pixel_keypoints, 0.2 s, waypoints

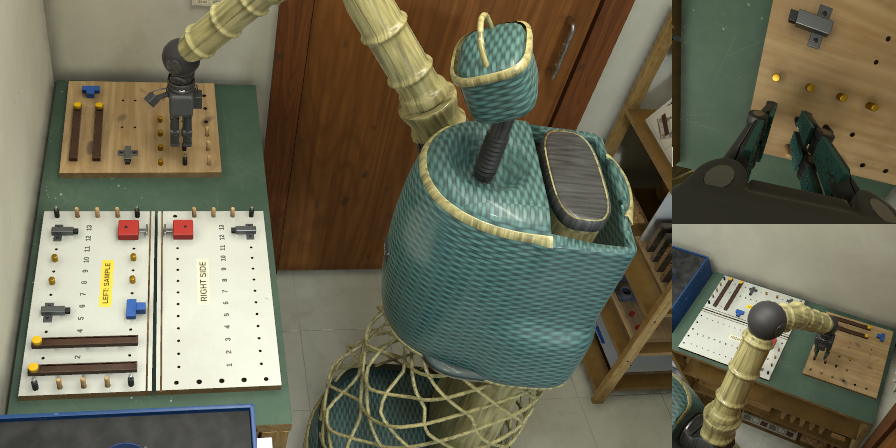R -383 -221 2049, -14 69 72, -14 -73 67, 30. Base. Camera 1472, 14 -68 -72

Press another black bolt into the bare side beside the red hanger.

R343289516343355516343337516 B500500500
